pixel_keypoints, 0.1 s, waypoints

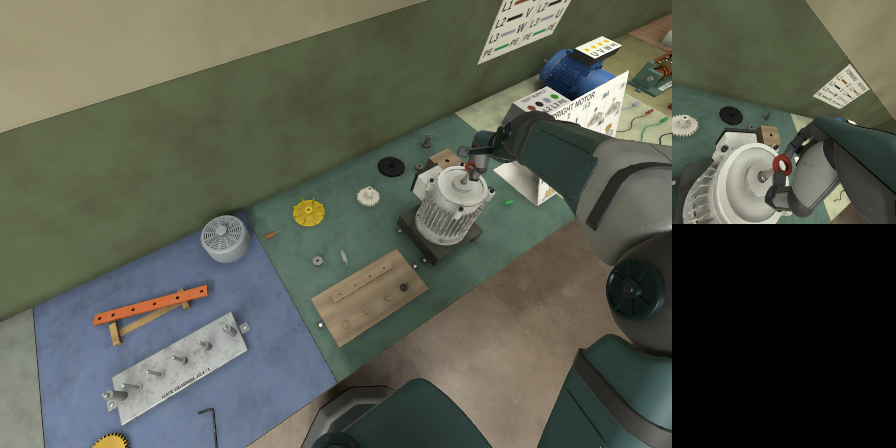R 323 -130 720, 0 53 85, 22 -83 51, 12, tips 17 28 106, 17 65 108, 7 45 63. Base. Head 58 58. Camera 1609, 0 -53 -85

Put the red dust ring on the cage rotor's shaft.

R654362504632425507632416499t500506497i501492497m500500500 B500500500 E496499
